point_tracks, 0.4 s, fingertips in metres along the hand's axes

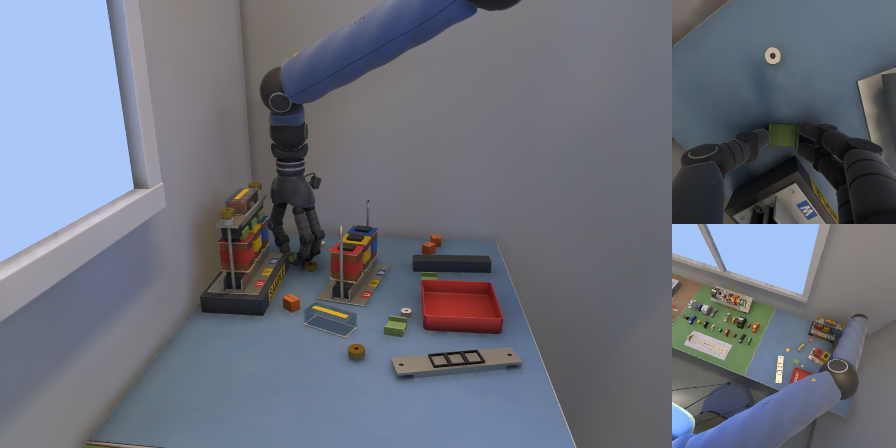R -92 60 1169, 1 94 34, 72 22 -66, 36, tips 0 -30 176, 15 28 178, -15 28 178. Base. Camera 1322, -1 -94 -34
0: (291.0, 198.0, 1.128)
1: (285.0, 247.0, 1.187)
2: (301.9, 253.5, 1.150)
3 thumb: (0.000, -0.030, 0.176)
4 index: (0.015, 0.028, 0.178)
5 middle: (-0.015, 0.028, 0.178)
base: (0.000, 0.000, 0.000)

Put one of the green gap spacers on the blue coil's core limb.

0: (291.6, 196.0, 1.127)
1: (288.0, 246.1, 1.180)
2: (299.9, 250.6, 1.154)
3 thumb: (0.000, -0.015, 0.172)
4 index: (0.015, 0.015, 0.174)
5 middle: (-0.015, 0.016, 0.174)
